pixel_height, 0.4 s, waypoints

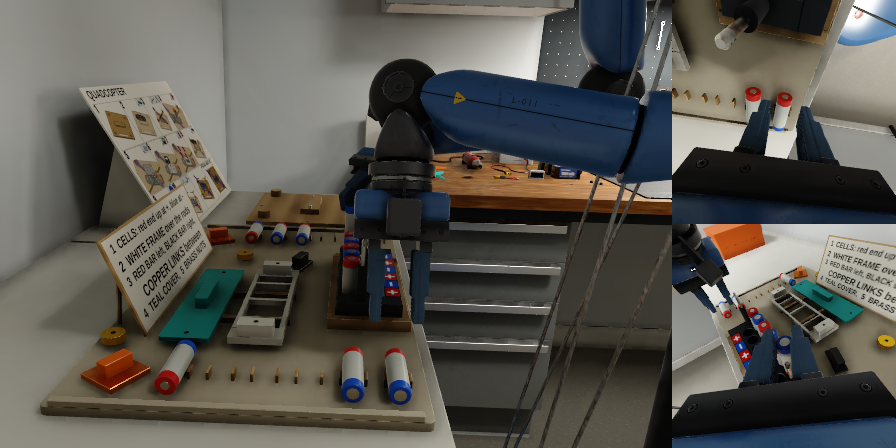R 34 189 755, -47 34 -81, -86 0 50, 20. L 70 242 505, -1 96 -29, 100 0 -4, 33. Base. Camera 312, 1 29 96, 100 -3 0

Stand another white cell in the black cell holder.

R355200124500500500480 L396323055493499500500 B500500500
